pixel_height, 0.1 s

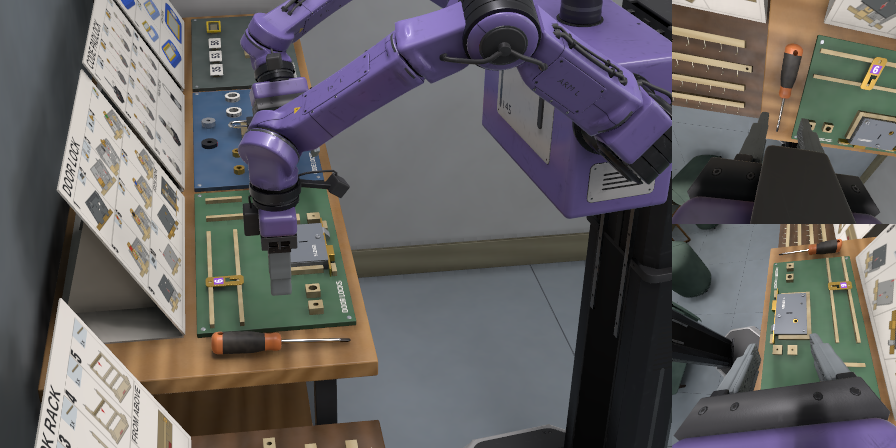R -88 869 1694, 20 71 -68, -96 0 -29, 70. L -92 876 1323, 0 100 0, -10 0 99, 42. Base. Camera 993, -1 51 86, 100 1 0

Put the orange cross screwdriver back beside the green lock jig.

done
